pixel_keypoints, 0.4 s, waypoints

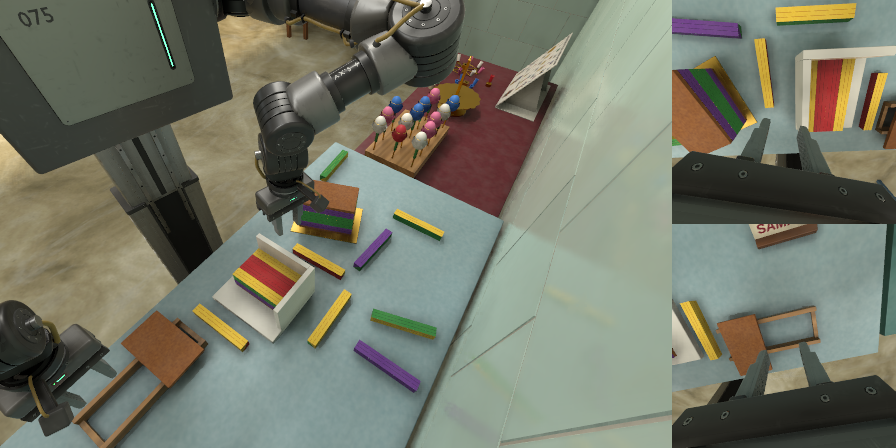R -388 258 514, -5 61 79, -56 64 -53, 42. L -107 0 716, -8 60 80, -76 48 -44, 39. Base. Camera 741, 5 -61 -79

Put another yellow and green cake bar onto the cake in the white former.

R207709500274714500237766500 L500411593482466592506462573
